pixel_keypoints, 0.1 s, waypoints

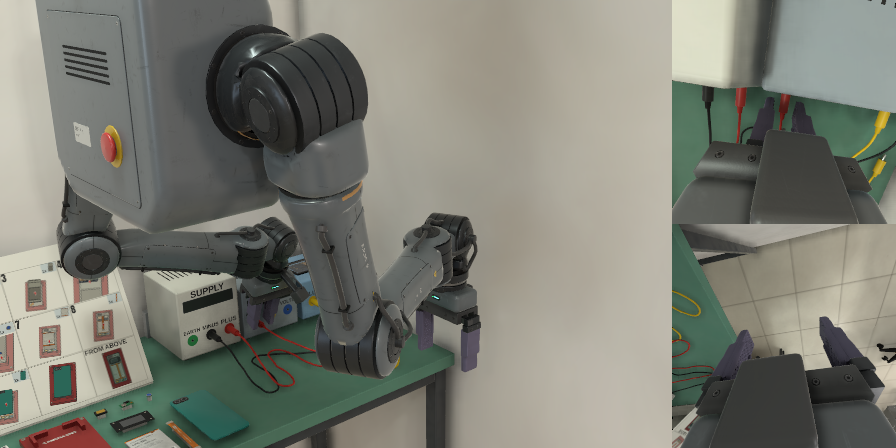R 188 217 1407, 4 95 31, 60 23 -76, 94. L -155 195 1704, -19 79 58, 80 -21 56, 28. Base. Camera 764, -4 -95 -31

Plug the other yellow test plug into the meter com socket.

R609591500 L438560496438622496418630496 B500500500
